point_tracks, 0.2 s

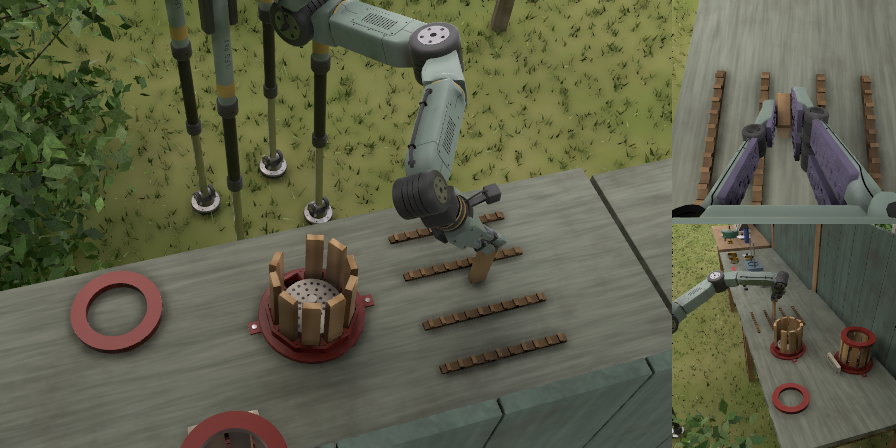R 275 26 1350, 59 29 76, 31 78 -54, 13. Base. Camera 2058, 5 -57 -82
0: (457.3, 217.7, 1.259)
1: (484.3, 230.0, 1.359)
2: (492.1, 244.6, 1.341)
base: (0.000, 0.000, 0.000)

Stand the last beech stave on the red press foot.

0: (453.8, 209.5, 1.243)
1: (480.1, 228.1, 1.341)
2: (485.9, 236.2, 1.330)
